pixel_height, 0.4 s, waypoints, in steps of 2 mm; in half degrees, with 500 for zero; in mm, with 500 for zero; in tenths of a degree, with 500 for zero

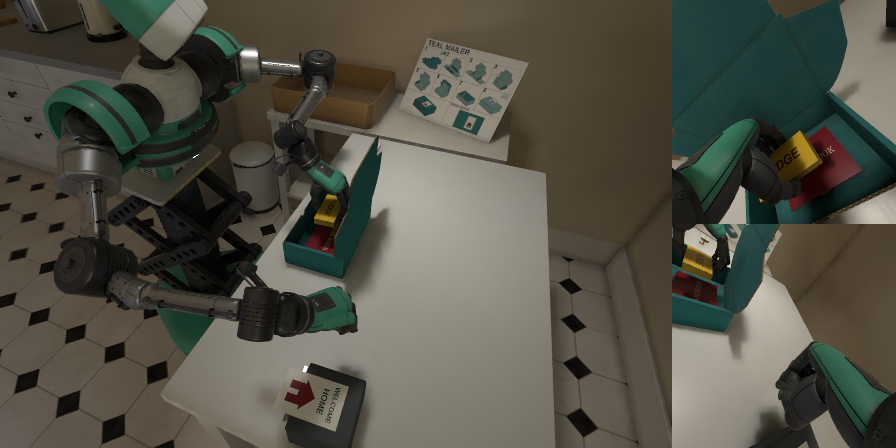R 0 605 361, 14 99 9, 82 -17 55, 0, tips 21 44 80, 17 48 124, 6 43 74, -10 40 66, -22 39 60. L -12 628 710, 1 100 1, -94 1 35, 51, tips 15 -13 124, 21 -79 125, 4 -78 126, -12 -78 122, -28 -74 109. Base. Camera 1476, 0 69 72, 100 -1 0

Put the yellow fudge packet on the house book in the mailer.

R333323435t501501501i499500501m500500500r500500500l500500500 L329229397500502501485t500493499i500504500m500503499r500500500l500501500 B500500500
